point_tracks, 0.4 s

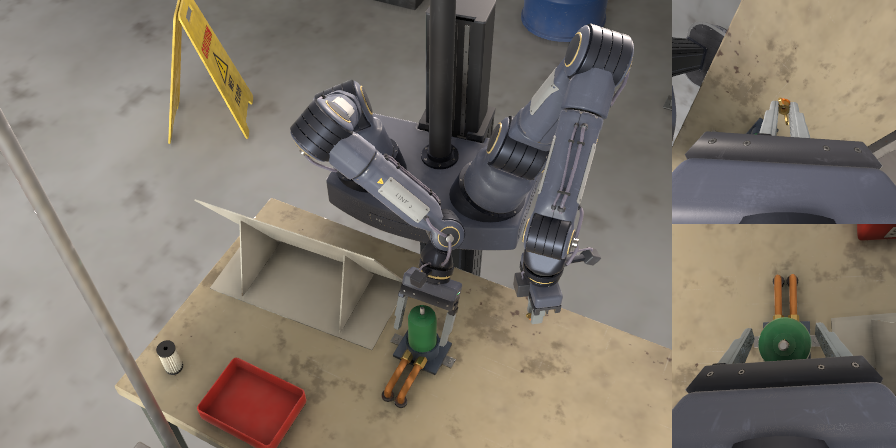R 173 218 1575, -17 93 34, -89 -29 35, 89. L 377 167 1460, 9 66 75, 8 74 -66, 15. Base. Camera 2247, -9 -66 -75
0: (432.5, 276.8, 1.535)
1: (445.2, 339.1, 1.556)
2: (395.5, 320.8, 1.594)
10: (541.0, 272.7, 1.371)
11: (536.6, 319.2, 1.449)
12: (531.9, 303.9, 1.472)
base: (0.000, 0.000, 0.000)

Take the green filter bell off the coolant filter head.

0: (432.4, 276.9, 1.535)
1: (435.7, 335.8, 1.563)
2: (404.3, 324.3, 1.588)
10: (541.0, 272.7, 1.371)
11: (535.5, 315.8, 1.454)
12: (532.9, 307.1, 1.467)
